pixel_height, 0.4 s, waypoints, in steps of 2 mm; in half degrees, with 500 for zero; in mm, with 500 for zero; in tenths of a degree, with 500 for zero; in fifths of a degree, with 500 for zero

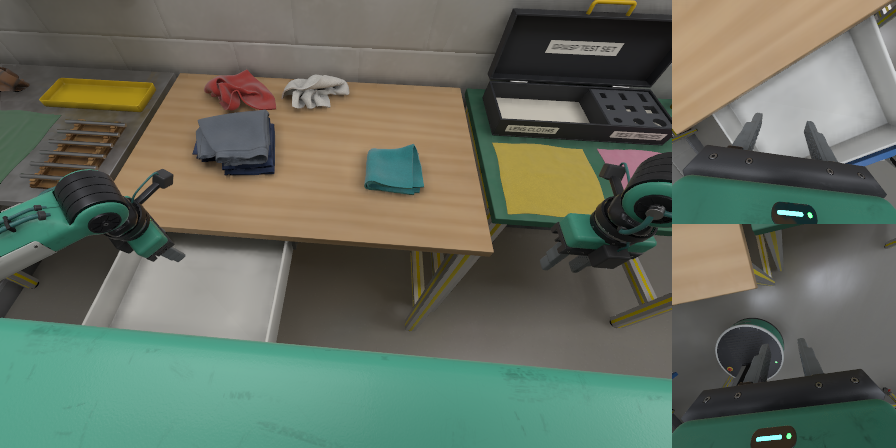R 399 507 244, 0 100 1, 100 0 -9, 40. L -344 567 318, 1 98 22, 70 15 -70, 62. Base. Head 5 57. Camera 1439, 0 84 54, 100 0 0

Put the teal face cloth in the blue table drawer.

R561263466500500500500 L235206438488474494500 B500500500
